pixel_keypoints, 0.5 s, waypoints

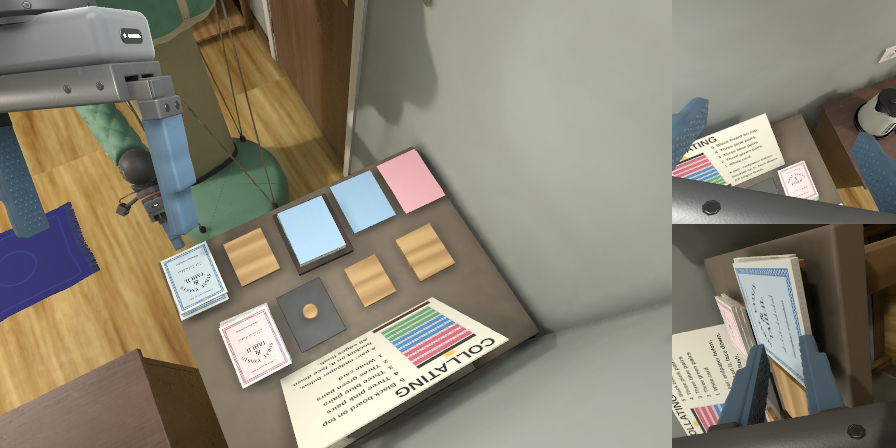R -392 50 1058, 40 90 16, -24 -6 97, 24. L -159 -6 289, 10 92 37, -98 2 21, 110. Base. Camera 1859, 2 -38 -93

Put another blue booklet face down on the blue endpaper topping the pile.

R325474517346540517348536516 L207198501189489501354484501 B500500500
